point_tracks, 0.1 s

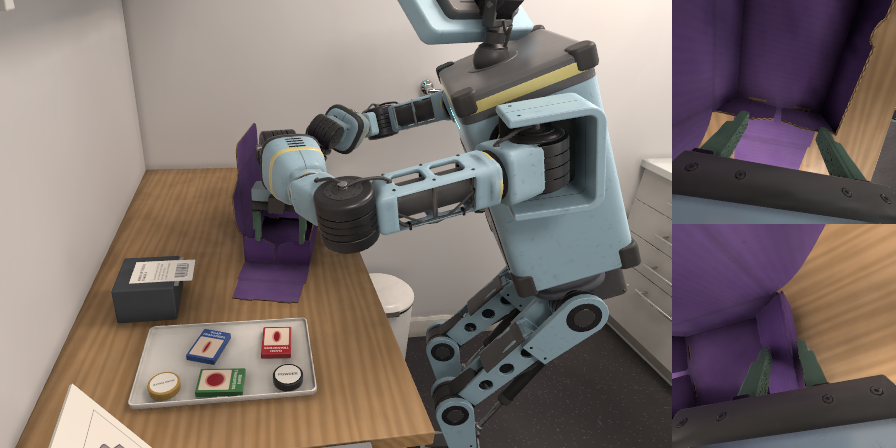R -124 -61 1316, -47 83 30, 5 -31 95, 33. L -125 27 1111, -4 89 46, 100 7 -5, 87. Base. Camera 1409, 4 -89 -45
0: (308.9, 160.9, 1.279)
1: (286.8, 202.9, 1.290)
2: (289.6, 197.5, 1.341)
10: (278.4, 185.6, 1.056)
11: (302.8, 236.7, 1.108)
12: (255.5, 233.1, 1.114)
base: (0.000, 0.000, 0.000)

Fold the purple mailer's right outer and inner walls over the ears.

0: (310.4, 167.9, 1.274)
1: (284.8, 207.3, 1.294)
2: (287.7, 199.9, 1.343)
10: (278.6, 192.9, 1.063)
11: (302.9, 243.6, 1.115)
12: (255.5, 240.0, 1.121)
